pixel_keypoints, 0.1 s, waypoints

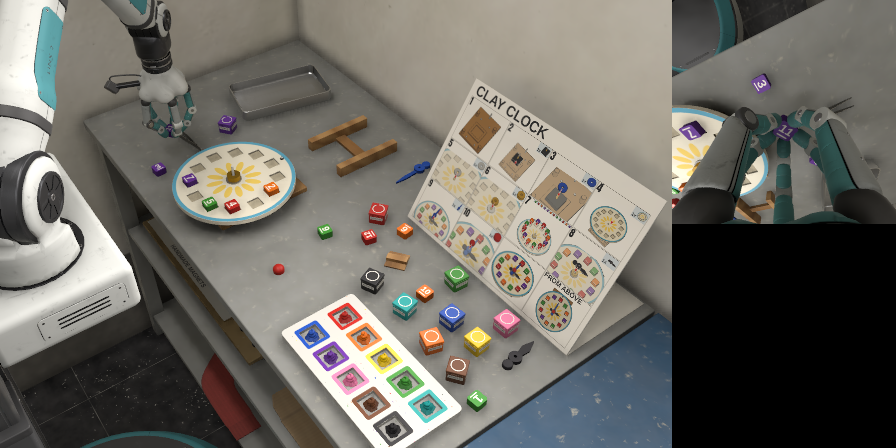R -348 -205 1647, 3 72 69, 66 -53 53, 21, tips 0 -18 147, 19 -6 146, 11 15 146, -11 15 146, -18 -5 146. Base. Camera 1838, -3 -73 -69

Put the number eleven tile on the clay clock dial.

R342284497346359501358354493t500511494i484505491m492488492r510489492l514501493 B500500500
